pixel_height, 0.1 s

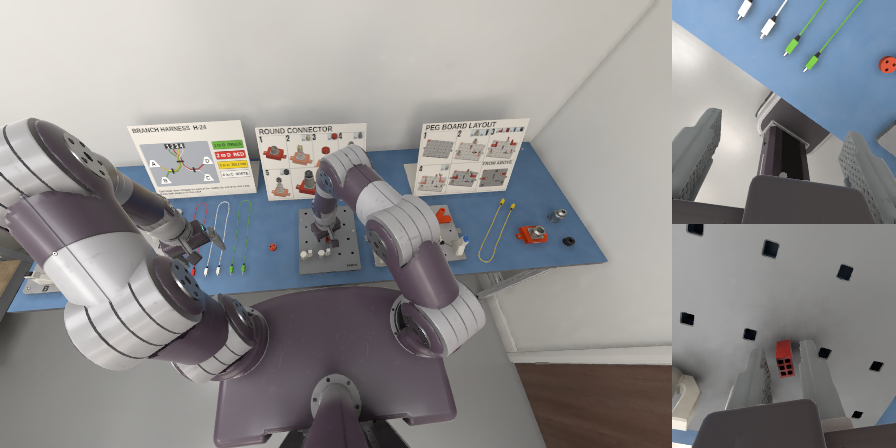R -34 845 408, 0 100 0, 85 0 53, 26. L -375 648 264, 0 100 0, 85 0 53, 94. Base. Camera 874, 0 87 49, 100 0 0

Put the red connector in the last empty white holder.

R326237029501500500474 L203253226 B500500500
